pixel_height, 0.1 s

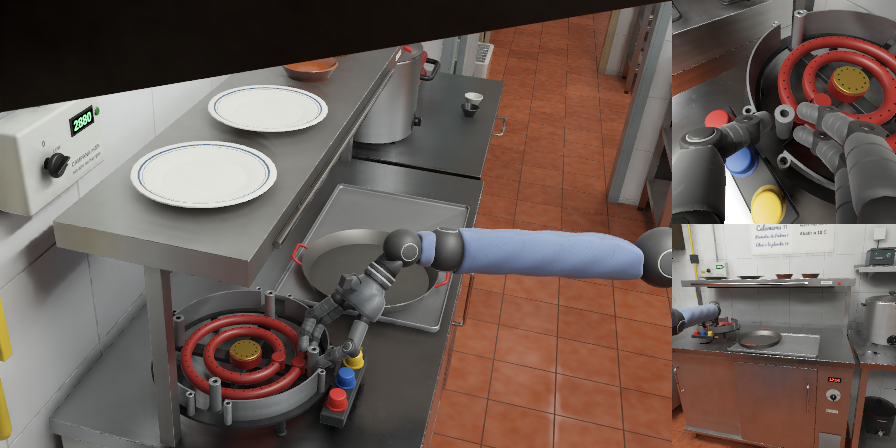R 16 966 1126, -60 67 -44, -57 3 82, 26, tips 0 -25 176, 15 24 178, -15 23 178. Base. Camera 1070, 3 51 86, 100 -5 0

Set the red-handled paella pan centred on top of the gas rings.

R317351104500500500503t500499500i500501500m500502500 B500500500
